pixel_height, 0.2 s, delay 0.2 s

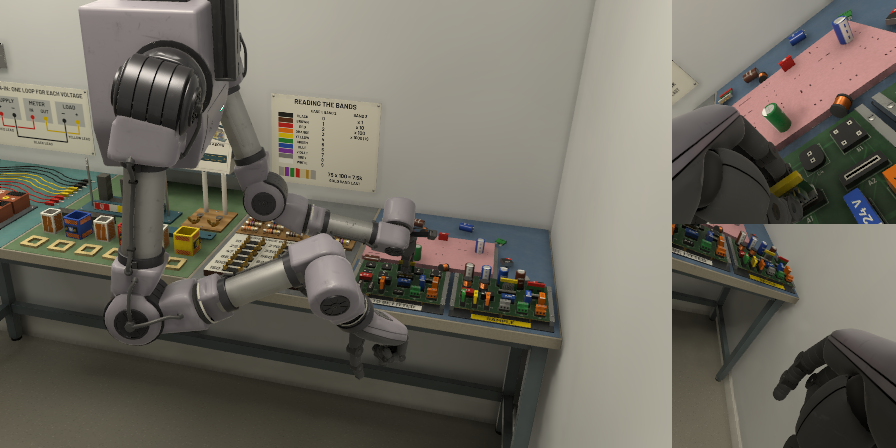R 87 688 906, 1 100 0, 81 -1 58, 27, tips 15 18 124, 23 75 126, 5 43 74, -11 40 66, -27 37 59. L 209 807 1481, 3 100 2, -22 2 -98, 3, tips 15 -38 124, 21 -56 126, 5 -56 125, -12 -43 56, -28 -40 51. Base. Camera 844, 1 42 91, 100 -3 0

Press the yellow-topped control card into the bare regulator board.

R373365156500500500499t500500500i500500500m500500499r500500500l500500500 L404269030500500500497t508459476i498526487m500519488r500500500l500500500
